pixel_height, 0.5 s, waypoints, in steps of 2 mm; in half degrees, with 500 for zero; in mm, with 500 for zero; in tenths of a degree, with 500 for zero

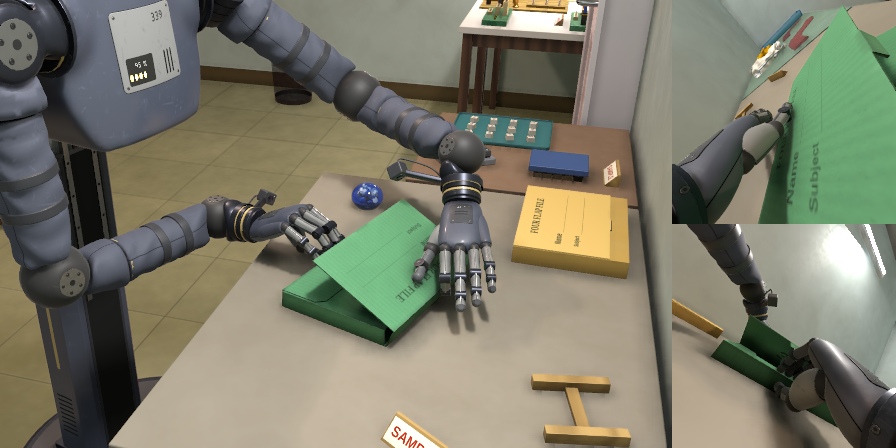R -4 610 1097, 73 55 -41, 45 -84 -31, 15, tips 15 37 122, 21 66 126, 4 69 127, -13 67 122, -27 58 109. L 176 625 1009, 1 98 -20, 11 20 97, 6, tips 64 -95 79, 23 -79 105, 4 -154 102, -18 -145 97, -40 -123 85. Base. Camera 1392, 0 45 89, 100 0 0

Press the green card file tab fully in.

R332254391500500500485t500500501i499491498m500492498r500499500l500499500 L450292383500500500499t500500500i500500500m500500500r499501500l500500500
